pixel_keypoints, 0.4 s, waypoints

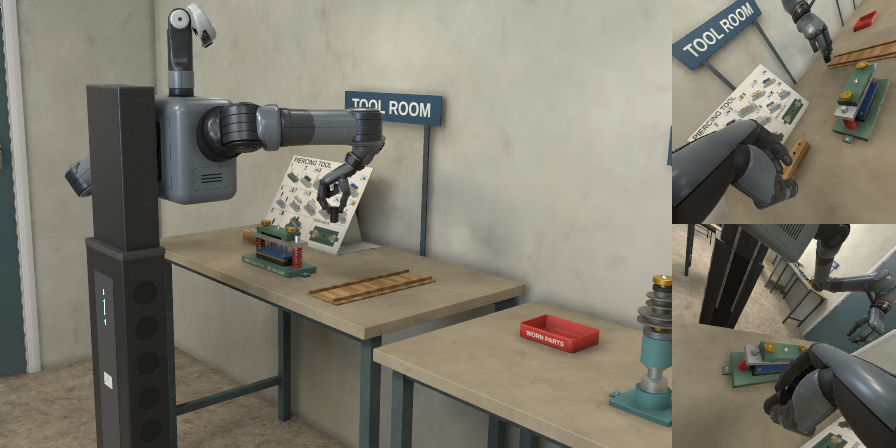R -7 -45 2264, 0 98 21, -100 -1 6, 16, tips 16 28 123, 25 60 124, 6 60 124, -14 43 56. L -376 -130 2470, -1 98 20, -98 3 -21, 18, tips 17 -29 124, 25 -64 125, 6 -64 125, -13 -40 67. Base. Camera 1393, 1 -98 -20

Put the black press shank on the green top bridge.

R463401498466461501460463495t503524492i499487495m500491496r500500500 L380381500376438500385437500t500501500i500500500m500500500r500500500 B500500500
